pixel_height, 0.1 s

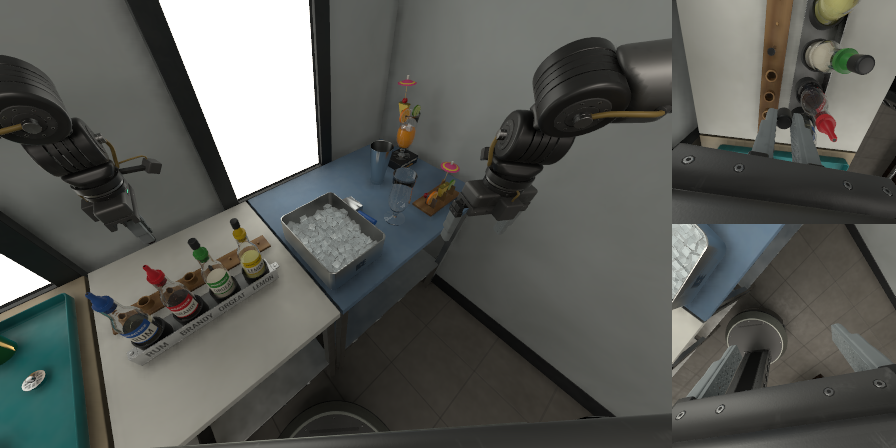R 289 387 336, 0 100 0, 99 0 15, 110. L -413 405 343, 0 100 1, 57 1 -82, 18. Base. Camera 668, 0 74 68, 100 0 0

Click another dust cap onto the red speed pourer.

R473230281500500500500 L134246280499500500482 B500500500
